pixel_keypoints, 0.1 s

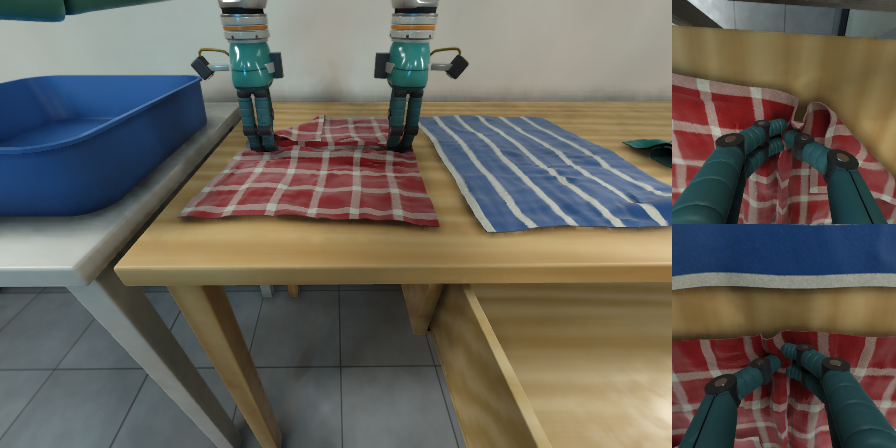R 102 -135 460, -1 79 61, 1 61 -79, 0, tips 0 -10 144, 12 3 146, -12 6 144. L -118 -136 462, 1 78 62, -1 -62 78, 0, tips 0 7 145, 12 -5 146, -12 -5 146. Base. Head 0 38. Camera 973, 0 -79 -61

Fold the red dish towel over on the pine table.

R570259501557377500559384500t500510495i500491496m500496498 L416259501431377500429383500t500488494i500509496m500508497 B500500500
